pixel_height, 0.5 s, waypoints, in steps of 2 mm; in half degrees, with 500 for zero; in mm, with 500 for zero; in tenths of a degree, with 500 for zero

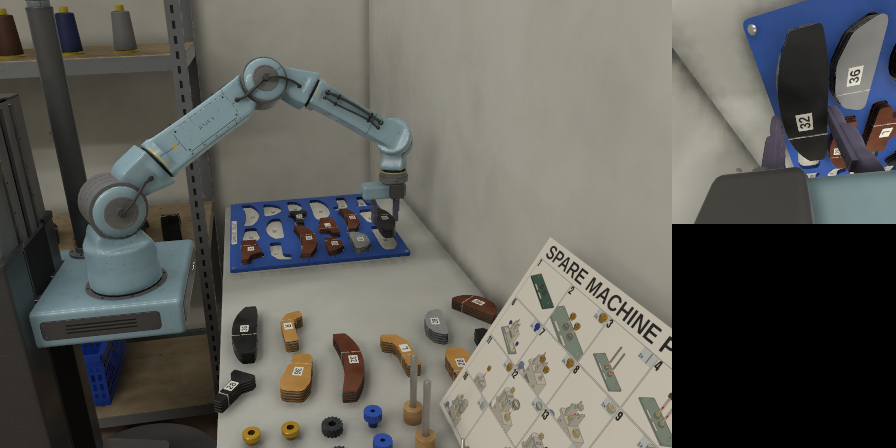R 125 513 1327, 0 100 0, -99 0 -16, 42. Base. Camera 1367, -1 37 93, 100 3 0

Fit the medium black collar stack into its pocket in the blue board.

R393218419500499500492
